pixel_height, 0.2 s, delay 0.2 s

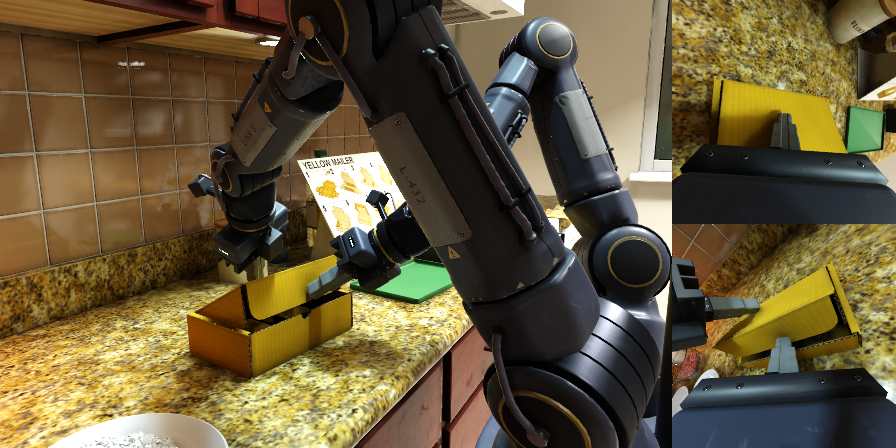R -35 246 767, -79 56 24, 56 50 66, 0. L -131 226 782, -8 82 57, 58 -43 70, 0. Base. Camera 341, 0 19 98, 100 2 0

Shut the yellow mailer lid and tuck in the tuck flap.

R319291092500500500500 L258283102499500500500 B500500500
